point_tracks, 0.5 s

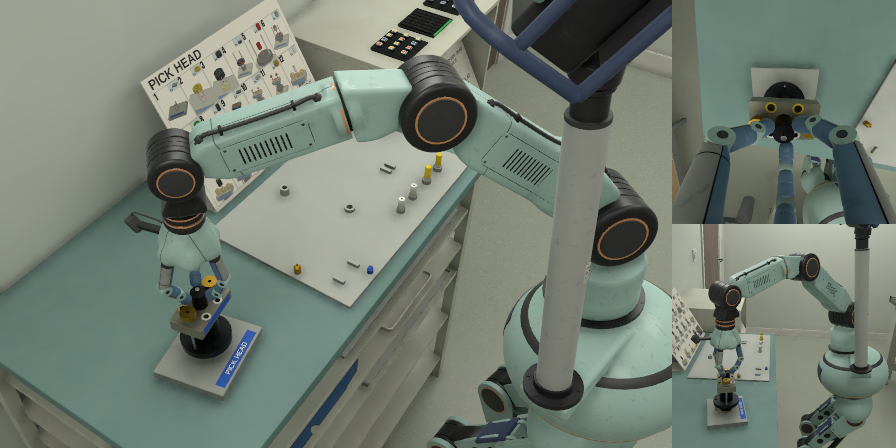R -215 102 1129, -1 71 70, 76 -45 47, 25, tips 0 -21 146, 19 8 146, -15 12 147. Base. Camera 1041, 1 -71 -70
0: (186.7, 234.4, 1.045)
1: (184.3, 295.9, 1.118)
2: (208.9, 281.6, 1.140)
3: (0.000, -0.021, 0.146)
4: (0.019, 0.008, 0.146)
5: (-0.015, 0.012, 0.147)
base: (0.000, 0.000, 0.000)

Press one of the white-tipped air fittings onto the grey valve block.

0: (186.7, 235.4, 1.045)
1: (183.6, 297.2, 1.118)
2: (209.7, 282.1, 1.140)
3: (0.000, -0.022, 0.146)
4: (0.020, 0.009, 0.147)
5: (-0.016, 0.012, 0.146)
